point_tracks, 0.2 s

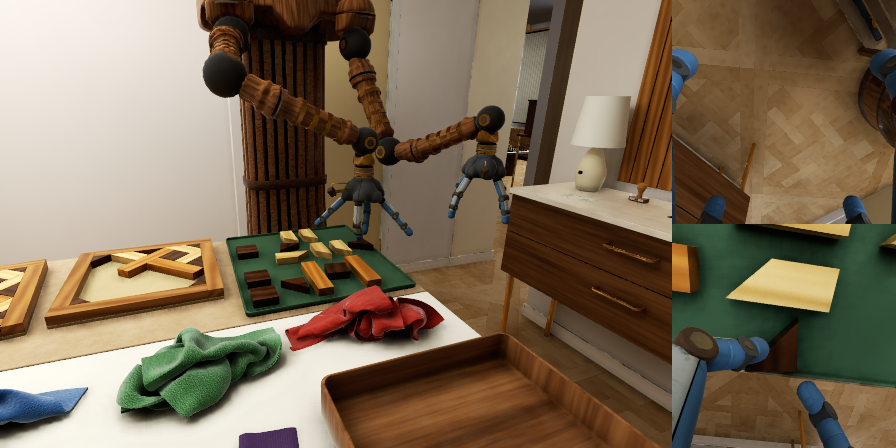R 82 27 1201, -1 95 32, 28 -31 91, 46, tips 0 -33 179, 146 0 158, 0 33 179, -146 0 157. L 462 -48 1243, -1 95 32, -90 13 -41, 195, tips 0 110 179, 110 0 179, 0 -110 179, -110 0 179. Base. Camera 466, 1 -95 -32
0: (362.2, 194.5, 1.162)
1: (358.6, 235.1, 1.171)
2: (363.3, 228.2, 1.231)
3: (0.000, -0.033, 0.179)
4: (0.146, 0.000, 0.158)
5: (0.000, 0.033, 0.179)
6: (-0.146, 0.000, 0.157)
10: (482.2, 171.7, 1.205)
11: (451.4, 212.2, 1.199)
12: (501.2, 204.6, 1.288)
13: (0.000, 0.110, 0.179)
14: (0.110, 0.000, 0.179)
15: (0.000, -0.110, 0.179)
16: (-0.110, 0.000, 0.179)
base: (0.000, 0.000, 0.000)

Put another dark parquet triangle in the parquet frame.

0: (362.2, 195.0, 1.163)
1: (358.6, 235.6, 1.171)
2: (363.3, 228.6, 1.232)
6: (-0.146, 0.000, 0.158)
10: (482.2, 171.7, 1.205)
11: (451.5, 212.2, 1.199)
12: (501.2, 204.6, 1.288)
